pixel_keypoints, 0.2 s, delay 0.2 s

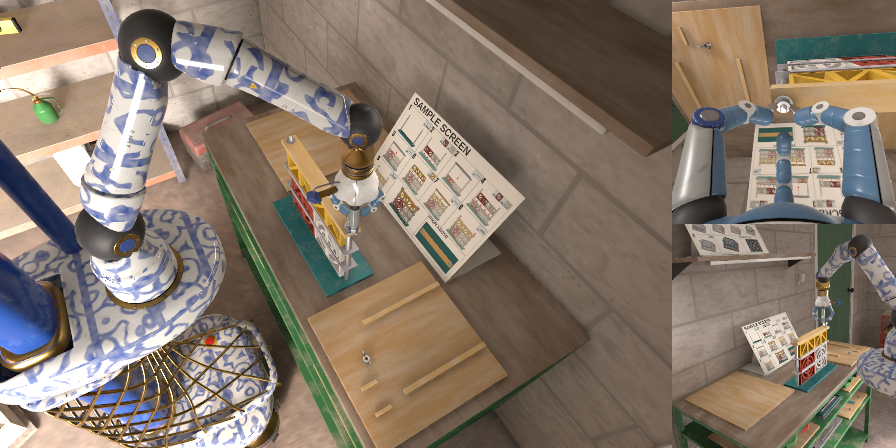R 39 -12 904, 0 59 81, 8 -80 59, 26, tips 0 -21 133, 18 11 132, -18 10 133. Base. Camera 992, 0 -58 -81

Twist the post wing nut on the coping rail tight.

R516433510522499513507480505t500500500i500500500m500500500
